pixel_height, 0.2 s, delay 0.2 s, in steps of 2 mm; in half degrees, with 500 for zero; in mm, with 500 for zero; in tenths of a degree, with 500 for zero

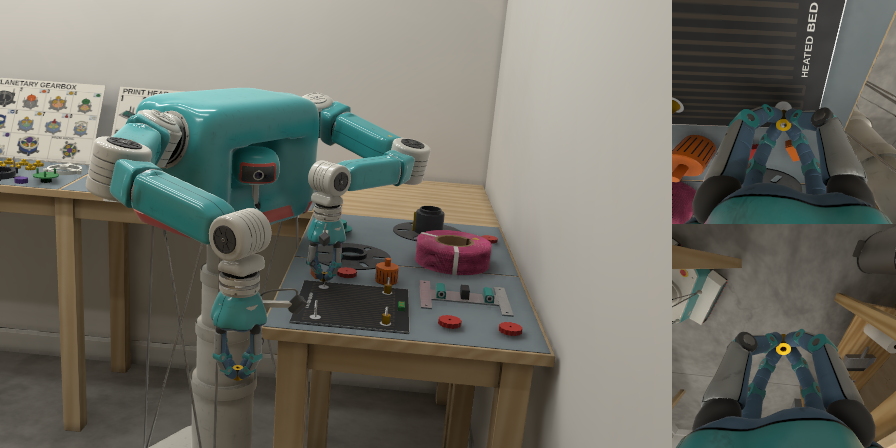R -115 546 1063, 1 100 0, -64 0 -76, 9, tips 0 -12 123, 11 0 123, 0 11 123, -12 0 123. L 10 573 1585, 1 100 0, -74 1 -68, 9, tips 0 11 122, 12 0 123, 0 -11 123, -10 0 123. Base. Camera 1471, 2 28 96, 100 -6 0

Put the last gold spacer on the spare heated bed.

R237367463500500500491t500514492i480498488m501479486r519498488 L322278442500500500491t500499499i497500499m500502499r503500499 B500500500
